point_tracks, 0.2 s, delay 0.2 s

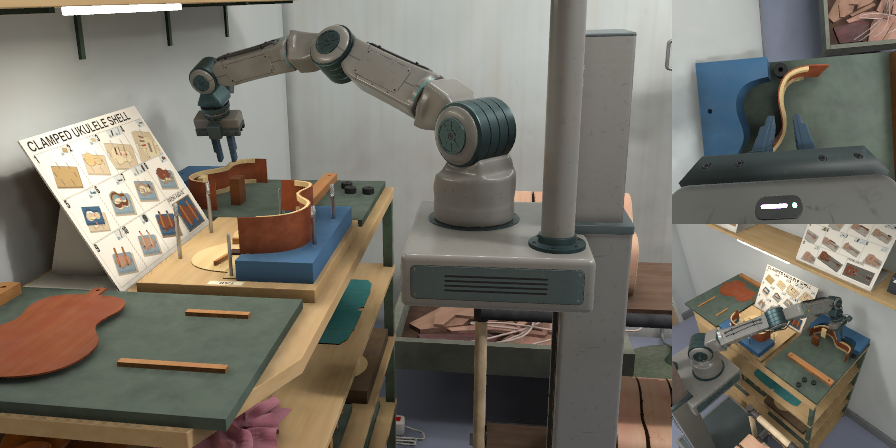R -272 -169 1889, 11 78 61, 98 2 -20, 25. Base. Camera 1346, -4 -96 -28
0: (216.2, 113.5, 1.815)
1: (217.6, 155.3, 1.894)
2: (234.7, 155.3, 1.885)
base: (0.000, 0.000, 0.000)

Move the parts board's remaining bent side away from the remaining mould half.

0: (216.8, 119.7, 1.819)
1: (218.0, 160.9, 1.898)
2: (235.0, 161.0, 1.889)
